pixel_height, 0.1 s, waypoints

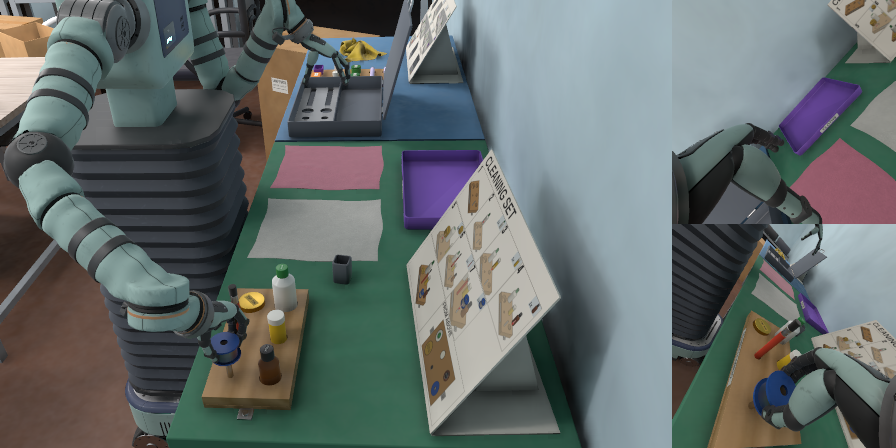R -204 672 691, 2 100 2, 57 -3 82, 30, tips 13 17 104, 20 61 105, 5 60 105. L -47 508 1431, 0 100 0, -100 0 7, 81, tips 13 10 103, 18 -89 104, 3 -90 105. Base. Camera 763, -2 54 84, 100 4 0

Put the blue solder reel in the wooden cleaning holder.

R225349085499500500485t501511498i499493499m500494498 L325080255
